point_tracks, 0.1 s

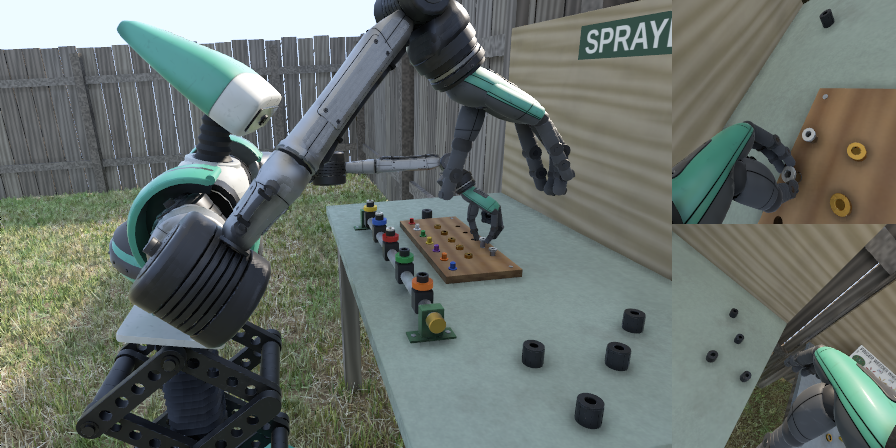R 185 -44 528, 5 95 30, 99 -9 9, 96, tips 15 -12 123, 21 106 124, 4 106 125, -13 107 122, -28 104 102. L 400 35 1248, 5 95 31, -86 -12 49, 15, tips 15 -31 125, 24 -61 126, 6 -61 125, -10 -40 61, -21 -40 55. Base. Camera 485, -5 -95 -31
0: (501.7, 75.5, 0.492)
1: (447.0, 188.7, 0.523)
2: (543.7, 180.8, 0.534)
3: (0.015, -0.012, 0.123)
4: (0.021, 0.106, 0.124)
5: (0.004, 0.106, 0.125)
6: (-0.013, 0.107, 0.122)
7: (-0.028, 0.104, 0.102)
10: (484.3, 193.0, 1.211)
11: (475.6, 234.9, 1.256)
12: (488.7, 236.6, 1.239)
13: (0.015, -0.031, 0.125)
14: (0.024, -0.061, 0.126)
15: (0.006, -0.061, 0.125)
16: (-0.010, -0.040, 0.061)
17: (-0.021, -0.040, 0.055)
base: (0.000, 0.000, 0.000)

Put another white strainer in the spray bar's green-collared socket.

0: (501.5, 75.4, 0.492)
1: (446.8, 188.7, 0.523)
2: (543.5, 180.8, 0.534)
10: (484.0, 187.4, 1.204)
11: (477.9, 230.1, 1.246)
12: (485.6, 231.1, 1.236)
13: (0.016, -0.037, 0.124)
14: (0.023, -0.056, 0.124)
15: (0.006, -0.059, 0.124)
16: (-0.011, -0.041, 0.060)
